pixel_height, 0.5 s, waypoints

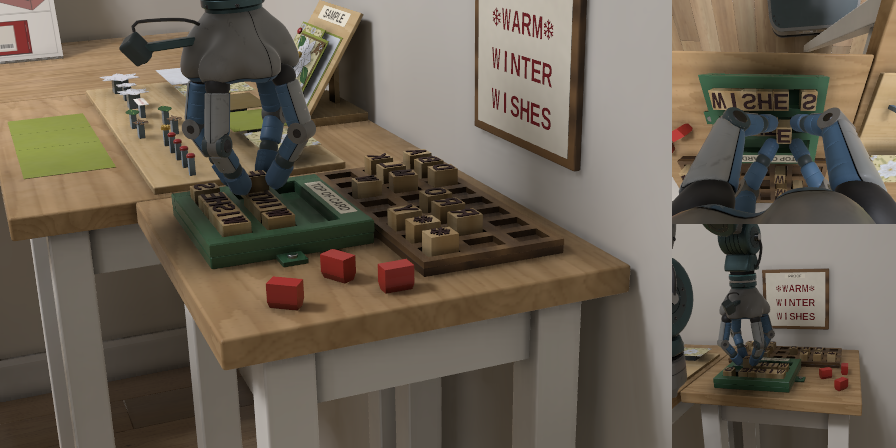R -93 282 987, 4 100 2, 41 -4 91, 30, tips 0 -24 157, 24 0 157, 0 24 157, -24 0 157. Base. Camera 337, -1 33 94, 100 4 0

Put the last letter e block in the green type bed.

R248165056500500500497t500501500i499500500m500499499r502500499 B500500500
